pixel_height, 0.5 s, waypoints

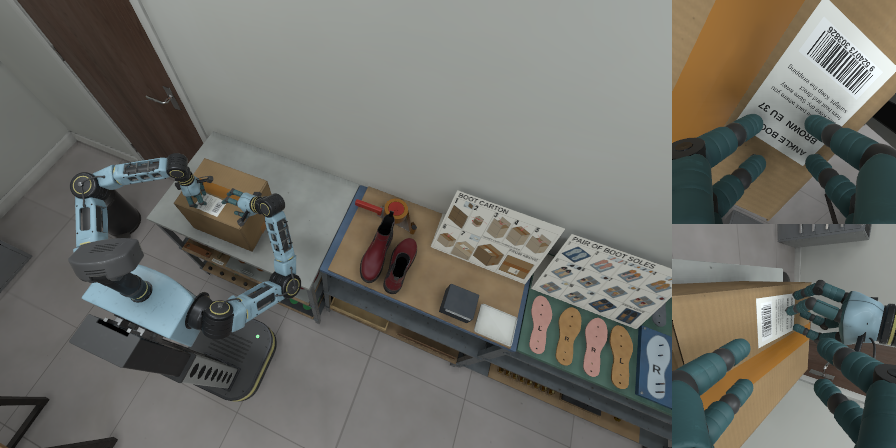R -391 1150 664, -78 53 34, -49 -85 20, 50, tips 19 -33 131, 19 33 131, -19 33 131, -19 -34 132. L -557 1226 732, 0 100 0, 21 -1 -98, 30, tips 18 23 131, 19 -24 131, -19 -23 131, -19 26 133. Base. Camera 1482, 0 89 45, 100 0 0

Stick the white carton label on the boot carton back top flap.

R247207347494500487501t500500500i500500500m500501500r500500500 L196194290500500500499t500500500i500500500m500500500r500498498 B500500500
